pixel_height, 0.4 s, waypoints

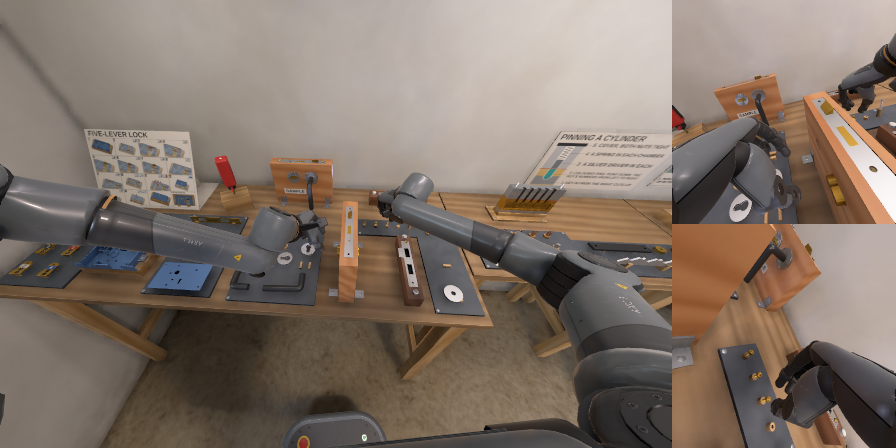R 187 547 584, 20 97 10, -45 0 89, 16, tips 17 31 124, 25 63 125, 6 63 125, -13 40 66. L -47 483 421, 38 92 7, 14 2 -99, 25, tips 16 -18 123, 26 -75 125, 6 -44 74, -13 -40 67. Base. Camera 613, 0 71 70, 100 0 0

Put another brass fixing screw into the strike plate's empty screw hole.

R386221031500501500499t500500500i500500500m500500500r500500500 L319237130500500500501t500500500i500500500m500500500r500500500 B500500500
